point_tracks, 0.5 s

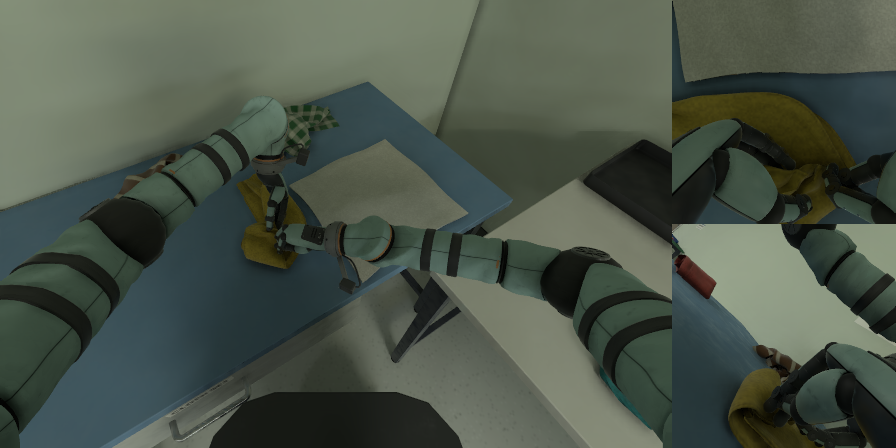R -112 49 618, -60 33 73, -76 -51 -39, 0, tips 11 48 100, 18 36 103, 4 32 101. L -129 3 628, -15 99 -6, -9 -7 -99, 26, tips 13 -20 104, 17 -58 106, 4 -58 105. Base. Head 0 48. Camera 1365, 0 -57 -82
0: (311.8, 228.7, 0.530)
1: (283.6, 249.9, 0.622)
2: (275.3, 245.2, 0.614)
3: (0.011, 0.048, 0.100)
4: (0.018, 0.036, 0.103)
5: (0.004, 0.032, 0.101)
10: (281.7, 167.3, 0.635)
11: (268.7, 223.8, 0.605)
12: (275.3, 225.3, 0.651)
13: (0.013, -0.020, 0.104)
14: (0.017, -0.058, 0.106)
15: (0.004, -0.058, 0.105)
base: (0.000, 0.000, 0.000)
head: (0.000, 0.839)

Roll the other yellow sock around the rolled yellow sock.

0: (311.8, 228.7, 0.530)
1: (283.6, 249.9, 0.622)
2: (275.2, 245.2, 0.614)
3: (0.017, 0.066, 0.088)
4: (0.014, 0.019, 0.092)
5: (0.004, 0.027, 0.098)
10: (281.6, 162.4, 0.634)
11: (269.0, 219.2, 0.607)
12: (275.7, 220.5, 0.652)
14: (0.017, -0.058, 0.105)
15: (0.003, -0.059, 0.105)
